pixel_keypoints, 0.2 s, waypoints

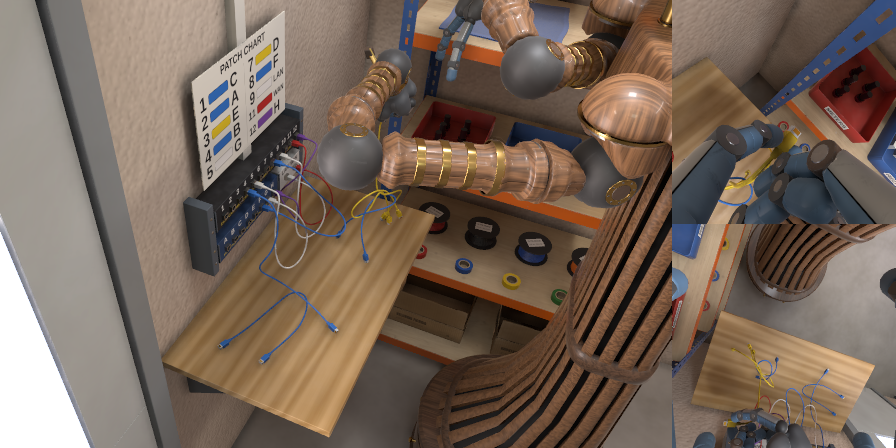R 348 -379 1455, 8 86 50, -71 40 -58, 195, tips 0 -118 175, 118 0 175, 0 125 171, -125 0 171. L 134 -299 1621, 4 14 99, 33 -94 13, 0, tips 0 -21 146, 15 1 181, 0 24 105, -12 -1 181. Base. Camera 1254, 5 -75 -66

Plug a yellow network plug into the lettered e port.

R647182500t500499500i500500500m500500500r500500500 L546312517546330516543340516t500495494i485500492m500501507r513500493 B500500500
